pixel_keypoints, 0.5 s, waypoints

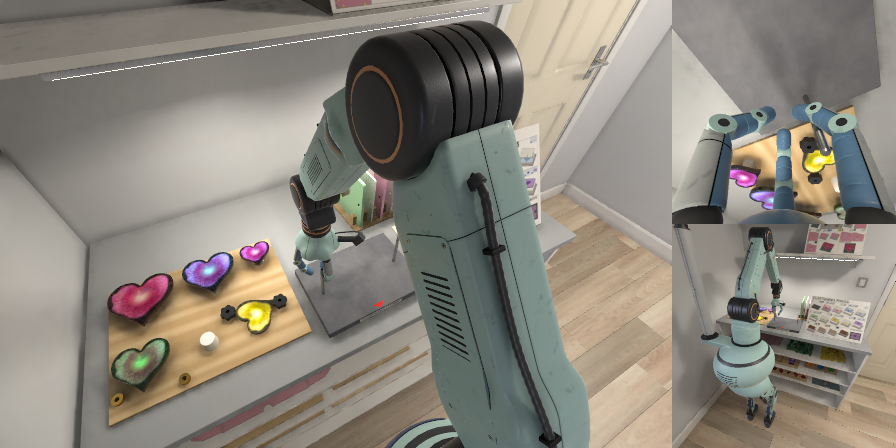R -41 111 756, -1 69 73, -49 63 -60, 23, tips 0 -19 147, 19 8 147, -17 10 147. Base. Head -27 46. Camera 1562, 0 -69 -72

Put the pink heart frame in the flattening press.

R479480419488526432475549424t500501499i489512498m500500499 B500500500
